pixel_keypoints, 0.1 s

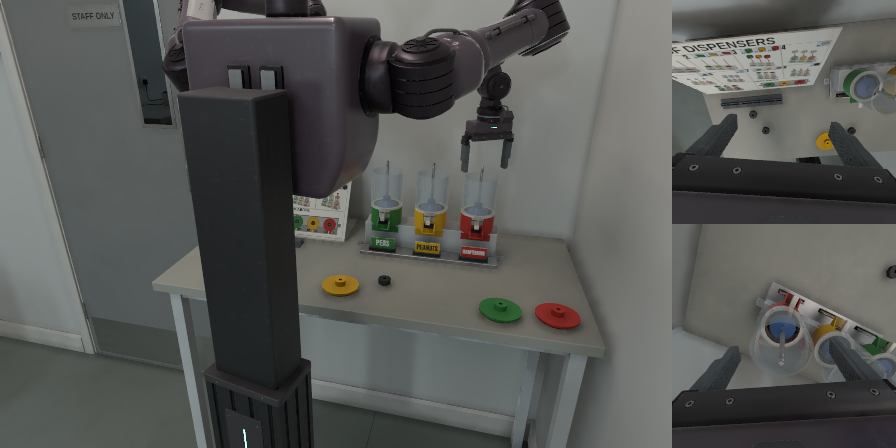R 398 -157 1242, 2 92 39, -97 11 -21, 107. L -77 -333 1365, 2 92 39, 90 16 -41, 110. Base. Camera 1491, -2 -92 -39

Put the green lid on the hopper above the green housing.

R655351465671419463630425463 L471267500 B500500500
